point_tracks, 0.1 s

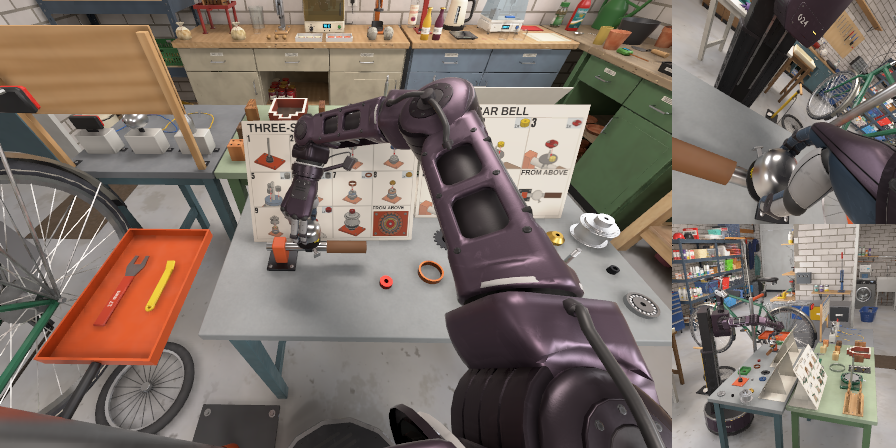R -64 12 584, -1 68 74, -32 70 -64, 51, tips 12 6 105, 20 70 105, 5 69 105, -9 35 47, -18 34 43. Base. Head -27 47. Camera 551, 0 -68 -73
0: (301.7, 186.3, 0.495)
1: (312.3, 217.6, 0.607)
2: (299.8, 240.4, 0.561)
3: (0.012, 0.006, 0.105)
4: (0.020, 0.070, 0.105)
5: (0.005, 0.069, 0.105)
6: (-0.009, 0.035, 0.047)
7: (-0.018, 0.034, 0.043)
base: (0.000, 0.000, 0.000)
head: (-0.470, 0.821)

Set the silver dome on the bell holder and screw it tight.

0: (301.7, 187.3, 0.496)
1: (311.1, 220.6, 0.602)
2: (301.2, 238.8, 0.566)
3: (0.014, 0.025, 0.103)
4: (0.019, 0.061, 0.104)
5: (0.005, 0.059, 0.103)
